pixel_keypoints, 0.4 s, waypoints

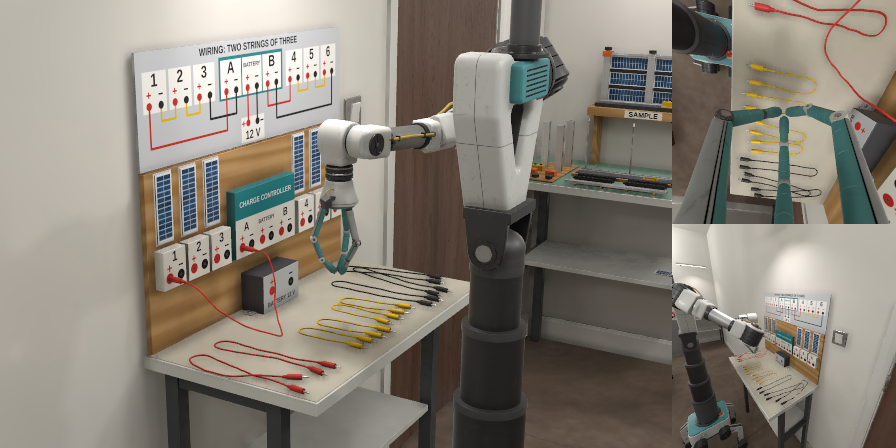R 6 99 2142, -1 96 27, -64 -21 74, 6, tips 0 -10 198, 8 5 197, -7 4 198. Base. Camera 1631, 0 -96 -27

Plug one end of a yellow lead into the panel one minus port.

R525517495524598492524591498t500498502i503501502m496502502 B500500500
